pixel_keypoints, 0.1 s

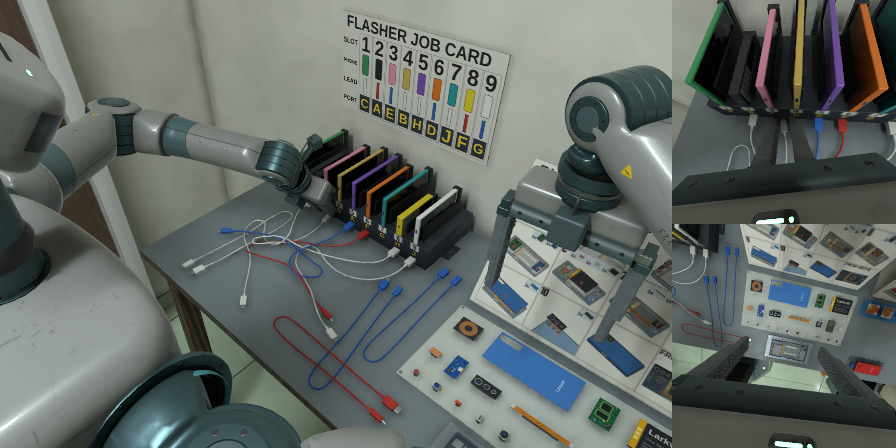R 260 96 612, 1 77 64, 77 40 -50, 128. L -25 -37 1163, 32 30 90, 85 33 -42, 21. Base. Camera 756, -1 -77 -64

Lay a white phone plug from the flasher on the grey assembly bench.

R735503500652573500768658500 L469447501496478501481470501 B500500500
